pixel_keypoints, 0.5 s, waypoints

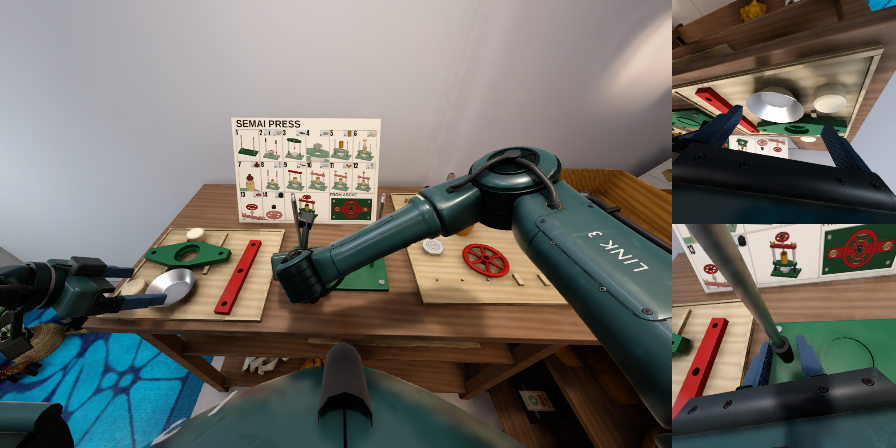R -81 74 538, -14 -2 99, 98 -13 14, 34. L -391 123 450, 30 24 92, -86 -34 37, 110. Base. Head 2 42. Camera 464, 0 -74 -67

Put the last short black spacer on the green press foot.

R494574327477555371503551368 L219591499
